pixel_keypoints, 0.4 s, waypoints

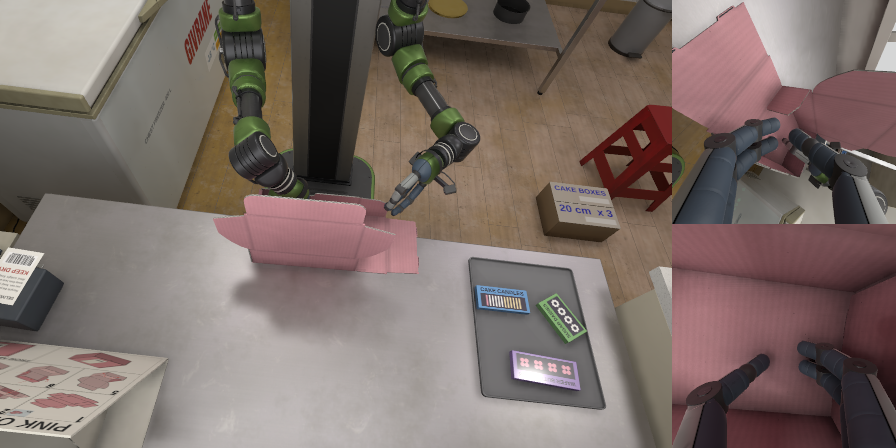R -116 13 944, -10 68 72, -98 6 -19, 30, tips 0 -24 145, 12 23 147, -12 23 146. L 131 -42 905, -66 74 12, -31 -12 -94, 10, tips 0 14 146, 12 -13 147, -12 -13 147. Base. Camera 1624, 8 -51 -85

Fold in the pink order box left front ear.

R454456511465509512439511509t500486504i500499500m500501501 L591398517549443557557448556t500500500i500500500m500500500 B500500500
